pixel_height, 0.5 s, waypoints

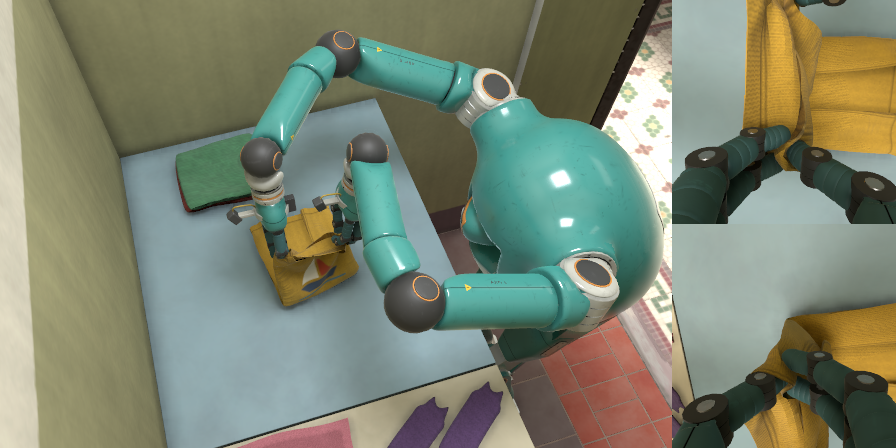R -129 1164 693, 7 96 -26, -29 27 92, 0, tips 0 -3 146, 12 6 147, -12 8 147. L -9 1166 736, -21 97 -11, -36 3 93, 0, tips 0 9 145, 12 -4 146, -12 -6 147. Base. Camera 1340, -1 84 55, 100 2 0

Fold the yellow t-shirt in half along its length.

R283264178504505500500t500526483i500479489m500477488 L345245177505497501500t500475486i500520489m500520489 B500500500
